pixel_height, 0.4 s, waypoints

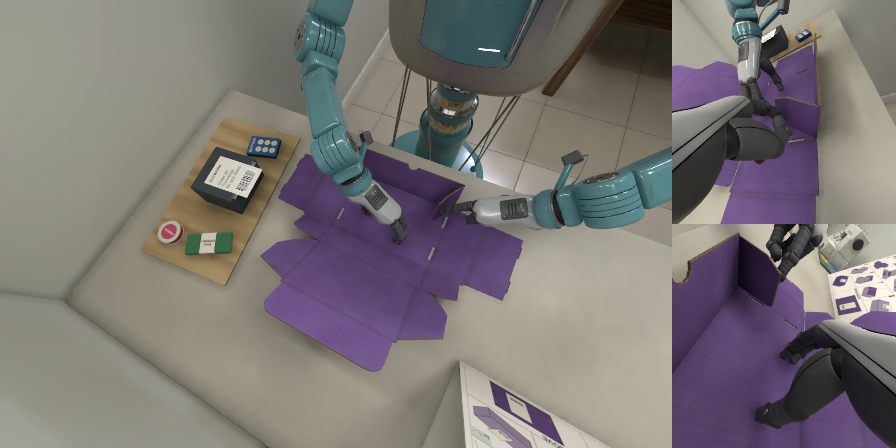R 39 640 254, 0 100 -1, 73 -1 -69, 71, tips 14 5 124, 21 89 126, 4 93 125. L 230 610 244, -7 98 20, 100 7 1, 0, tips 32 -78 95, 29 -111 121, 6 -40 64. Base. Camera 657, -10 93 37, 99 10 0

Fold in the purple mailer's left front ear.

R380222003501500500506t501497500i501503500m500500500 L464213044487529500500t500499500i501500500m500501500 B500500500
